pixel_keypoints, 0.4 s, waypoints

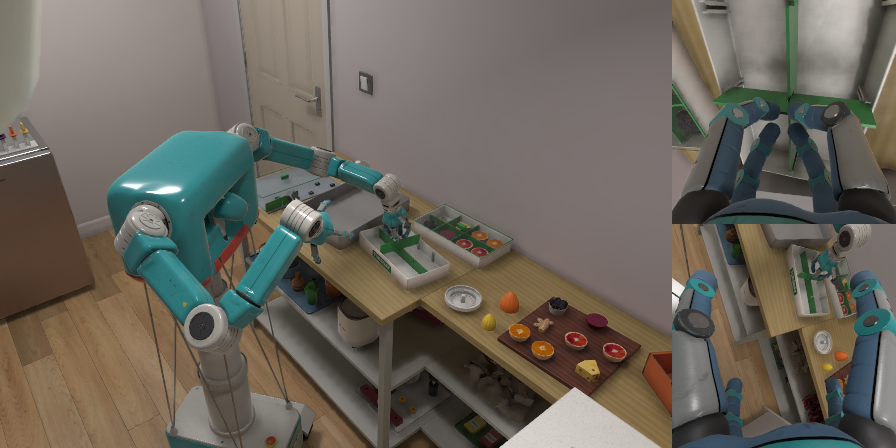R -32 19 1382, 19 12 97, 97 15 -21, 126, tips 0 -73 123, 72 0 123, 0 72 123, -72 0 123. L 217 40 1925, 25 74 63, -30 68 -67, 14, tips 0 14 123, 14 0 123, 0 -14 123, -14 0 123. Base. Camera 1172, -3 -84 -54

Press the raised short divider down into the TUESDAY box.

R475501500458503500515517500 L549483497561521501562513496t500500500i500500500m500500500r500500500 B500500500
